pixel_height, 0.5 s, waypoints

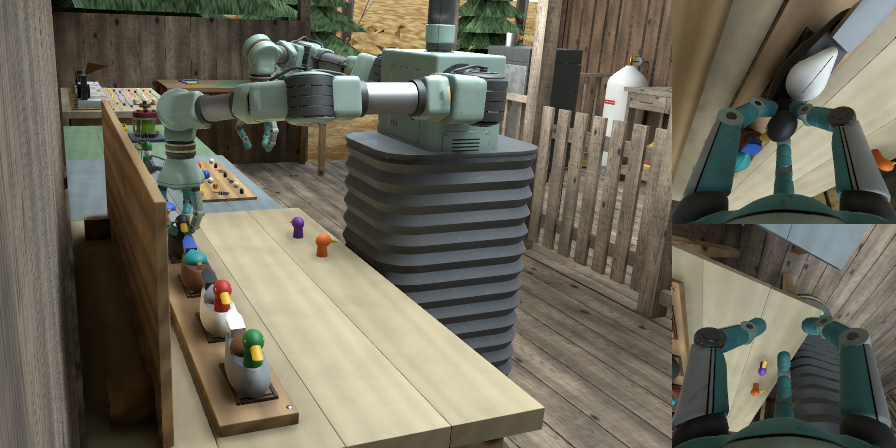R -190 324 1840, 0 100 0, 97 0 24, 47, tips 0 -31 147, 27 16 147, -27 16 147. L -301 421 1373, 0 100 1, 6 -1 100, 15, tips 0 15 144, 13 -9 145, -13 -8 145. Base. Camera 507, 1 28 96, 100 -4 0

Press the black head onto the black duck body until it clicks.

R259143183500500500501t500500500i500500501m501500500 L182235068500500499514t500471479i464521467m536522466 B500501500
